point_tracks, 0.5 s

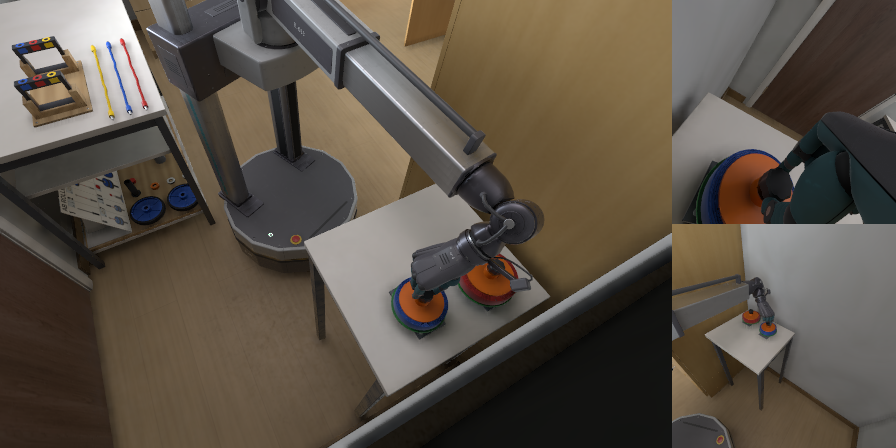R 179 137 696, -2 54 84, -97 19 -15, 9, tips 15 26 122, 15 66 123, 7 33 70, -7 29 64, -16 31 56. Base. Camera 1528, 2 -54 -84
0: (440.9, 265.3, 0.596)
1: (430.9, 290.0, 0.699)
2: (417.4, 293.2, 0.694)
3: (0.015, 0.026, 0.122)
4: (0.015, 0.066, 0.123)
5: (0.007, 0.033, 0.070)
6: (-0.007, 0.029, 0.064)
7: (-0.016, 0.031, 0.056)
base: (0.000, 0.000, 0.000)

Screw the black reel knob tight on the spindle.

0: (441.4, 265.4, 0.595)
1: (431.8, 289.6, 0.698)
2: (417.2, 293.9, 0.693)
3: (0.016, 0.024, 0.122)
4: (0.016, 0.069, 0.123)
5: (0.007, 0.032, 0.070)
